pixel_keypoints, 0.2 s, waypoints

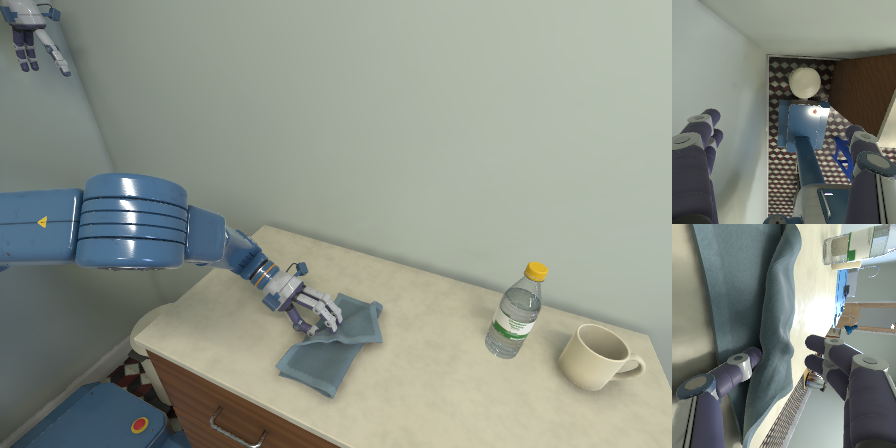R -19 209 654, 76 65 -4, 47 -58 -66, 45, tips 0 -32 145, 12 30 147, -12 30 146. L -753 -407 853, -2 84 55, 91 24 -33, 126, tips 0 75 145, 12 -74 147, -12 -74 147. Camera 1378, 2 -83 -55

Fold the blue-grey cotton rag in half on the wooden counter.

R443593499480662501496642495t500496500i500500500m500501501 L189184500230270500195262500
